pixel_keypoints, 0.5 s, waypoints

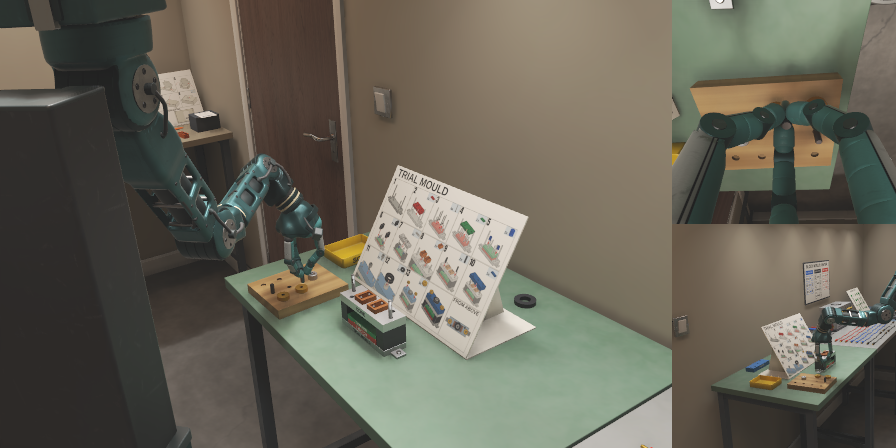R -75 101 1406, 6 91 40, -100 5 3, 4, tips 0 -8 152, 10 6 152, -11 6 152. Base. Camera 746, -7 -92 -39

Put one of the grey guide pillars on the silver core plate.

R511500411518581412510579417t500510495i486492491m513492492 B500500500
